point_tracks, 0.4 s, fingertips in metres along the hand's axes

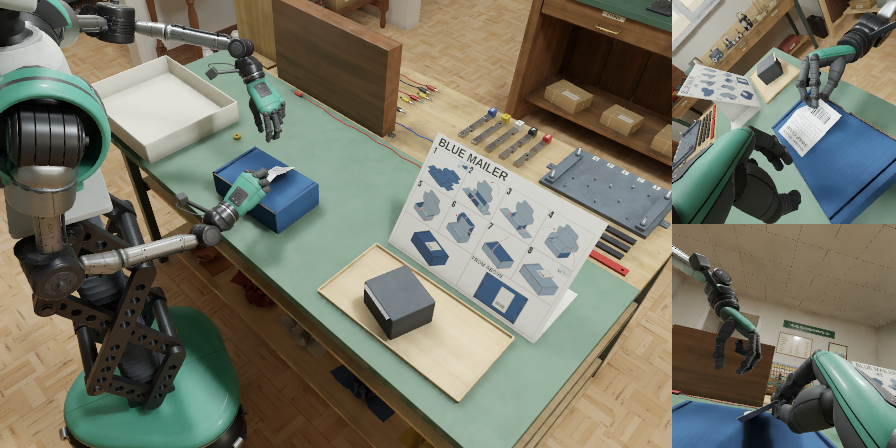R -192 -118 1400, 34 -30 89, 52 -73 -45, 0, tips 15 38 125, 23 47 125, 6 49 123, -10 43 56, -22 42 51. L -188 -245 1481, 0 70 71, -62 -56 55, 32, tips 15 -23 125, 24 -70 126, 6 -70 125, -10 -40 66, -21 -39 60. Base. Camera 1847, 0 -71 -71
0: (235.3, 187.9, 1.293)
1: (257.4, 179.3, 1.405)
2: (261.0, 173.2, 1.396)
3 thumb: (0.015, 0.038, 0.125)
4 index: (0.023, 0.047, 0.125)
5 middle: (0.006, 0.049, 0.123)
6 ring: (-0.010, 0.043, 0.056)
7 little: (-0.022, 0.042, 0.051)
10: (260.6, 92.3, 1.396)
11: (259.5, 126.9, 1.495)
12: (270.2, 135.9, 1.467)
13 thumb: (0.015, -0.023, 0.125)
14 index: (0.024, -0.070, 0.126)
15 middle: (0.006, -0.070, 0.125)
16 ring: (-0.010, -0.040, 0.066)
17 little: (-0.021, -0.039, 0.060)
base: (0.000, 0.000, 0.000)

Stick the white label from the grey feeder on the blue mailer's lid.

0: (239.2, 194.3, 1.302)
1: (258.3, 181.4, 1.412)
2: (262.6, 176.1, 1.403)
3 thumb: (0.018, 0.046, 0.122)
4 index: (0.021, 0.042, 0.123)
5 middle: (0.005, 0.046, 0.121)
7 little: (-0.021, 0.042, 0.051)
15 middle: (0.006, -0.070, 0.126)
